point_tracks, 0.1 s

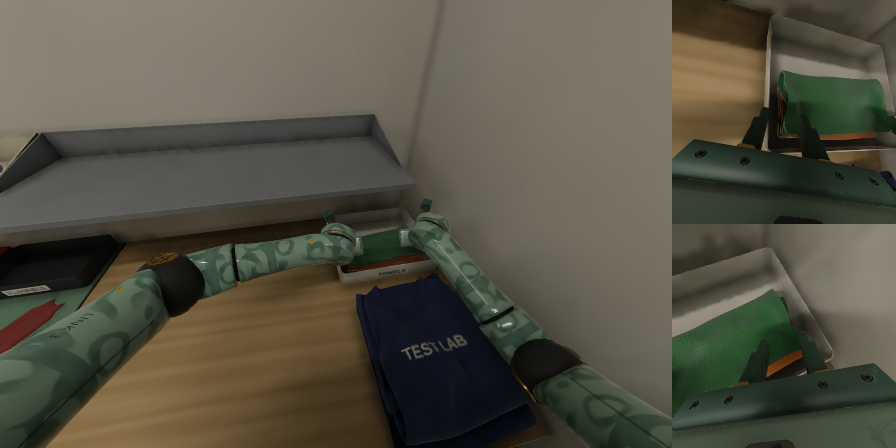R 250 49 709, 19 14 97, 98 -10 -18, 40. L 22 78 675, 10 16 98, 99 -12 -8, 40. Base. Head 0 40. Camera 610, 0 -76 -64
0: (420.9, 235.1, 0.593)
1: (404.2, 239.2, 0.715)
2: (424.1, 237.6, 0.704)
10: (339.1, 246.3, 0.557)
11: (352.1, 247.6, 0.673)
12: (332.4, 249.9, 0.678)
base: (0.000, 0.000, 0.000)
head: (-0.001, 0.699)

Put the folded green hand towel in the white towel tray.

0: (418.7, 237.7, 0.582)
1: (402.1, 241.4, 0.704)
2: (422.3, 239.8, 0.693)
10: (330.1, 250.7, 0.546)
11: (343.4, 251.3, 0.663)
12: (323.4, 253.6, 0.666)
